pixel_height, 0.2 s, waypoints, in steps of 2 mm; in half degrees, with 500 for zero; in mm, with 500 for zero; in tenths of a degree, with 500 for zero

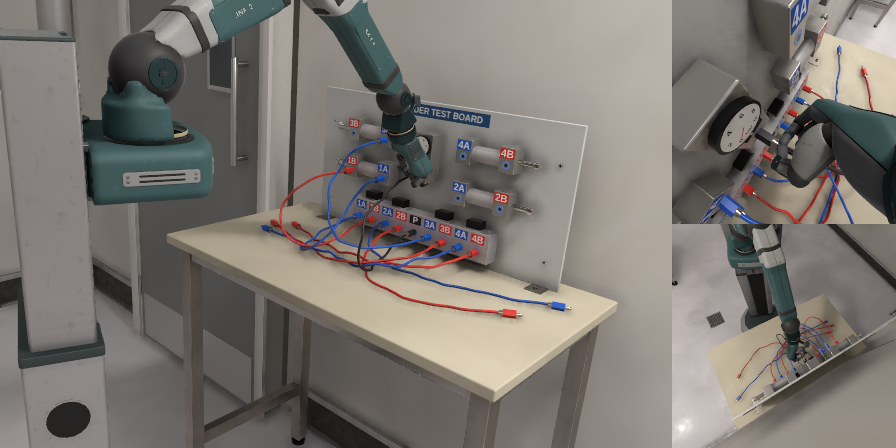R 196 357 1475, -12 71 70, 67 57 -47, 0, tips 18 36 106, 19 50 108, 7 45 63. Base. Camera 1396, 2 31 95, 100 -5 0

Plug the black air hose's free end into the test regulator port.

R412178520500500500500t504525482i506478480m500500500 B500500500
